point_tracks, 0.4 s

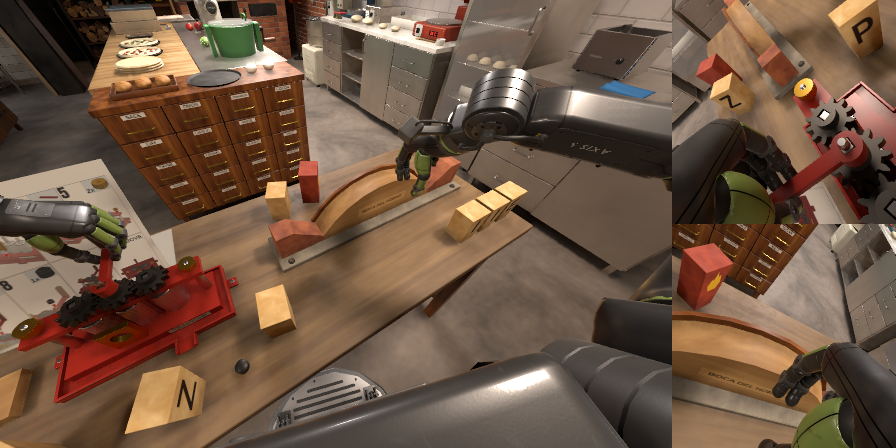R 161 -91 491, 0 66 76, -24 -73 64, 38, tips 15 20 125, 24 73 125, 7 73 125, -10 40 66, -22 39 59. L -437 61 419, -4 66 75, -88 33 -34, 12, tips 16 -37 124, 22 -64 125, 4 -64 123, -13 -71 122, -27 -73 109. Base. Camera 1318, 0 -66 -76
0: (425.1, 128.1, 0.400)
1: (414.5, 189.9, 0.473)
2: (402.8, 173.7, 0.509)
3: (0.015, 0.020, 0.125)
4: (0.024, 0.073, 0.125)
5: (0.007, 0.073, 0.125)
6: (-0.010, 0.040, 0.066)
7: (-0.022, 0.039, 0.059)
10: (40.5, 210.6, 0.329)
11: (90.6, 258.7, 0.414)
12: (111.5, 252.3, 0.424)
13: (0.016, -0.037, 0.124)
14: (0.022, -0.064, 0.125)
15: (0.004, -0.064, 0.123)
16: (-0.013, -0.071, 0.122)
17: (-0.027, -0.073, 0.109)
base: (0.000, 0.000, 0.000)

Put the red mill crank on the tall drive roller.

0: (425.2, 128.1, 0.400)
1: (414.6, 189.9, 0.473)
2: (402.9, 173.6, 0.509)
3: (0.015, 0.020, 0.124)
5: (0.006, 0.072, 0.124)
7: (-0.021, 0.039, 0.060)
10: (40.1, 210.4, 0.328)
11: (86.6, 259.7, 0.411)
12: (114.9, 251.1, 0.425)
13: (0.016, -0.031, 0.124)
14: (0.022, -0.070, 0.125)
15: (0.004, -0.069, 0.124)
16: (-0.013, -0.075, 0.122)
17: (-0.027, -0.078, 0.109)
